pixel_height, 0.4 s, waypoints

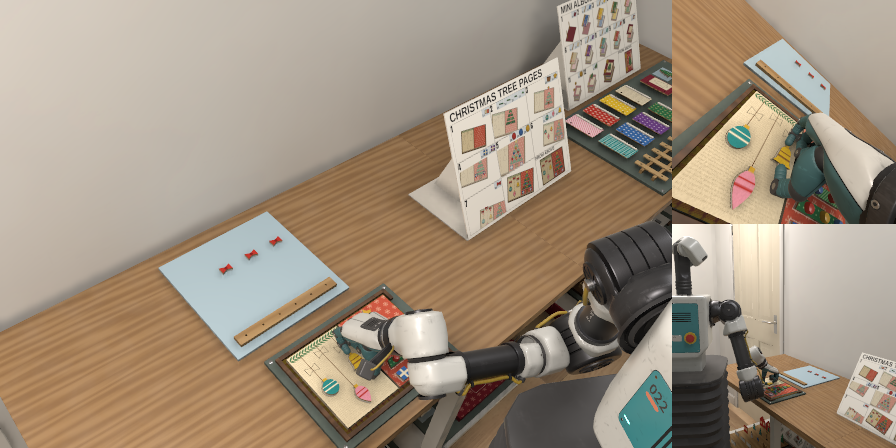R 126 989 630, 0 100 0, -67 0 74, 19, tips 16 23 106, 17 69 108, 6 45 66, -10 42 59, -22 41 53. Base. Camera 1008, 6 71 70, 100 -9 0

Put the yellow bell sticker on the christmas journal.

R354361017500500500507t500495501i500505500m500500500r500500499l500500500 B500500500
